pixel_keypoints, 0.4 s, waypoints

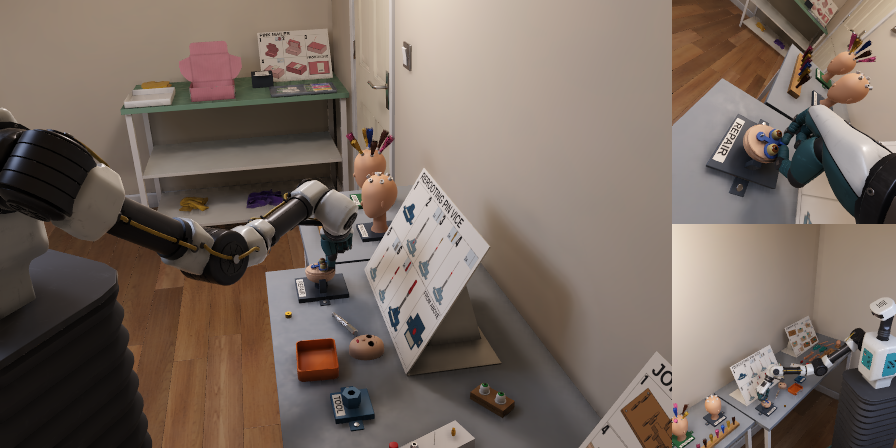R -12 99 1473, 3 88 47, -6 -47 88, 0, tips 18 37 105, 19 52 107, 6 44 65, -10 41 57, -21 40 53. Base. Camera 778, -4 -90 -42

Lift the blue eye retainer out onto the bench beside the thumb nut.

R492484495494555495494548495t501504498i501496498m500500498r499501499l500500499 B500500500
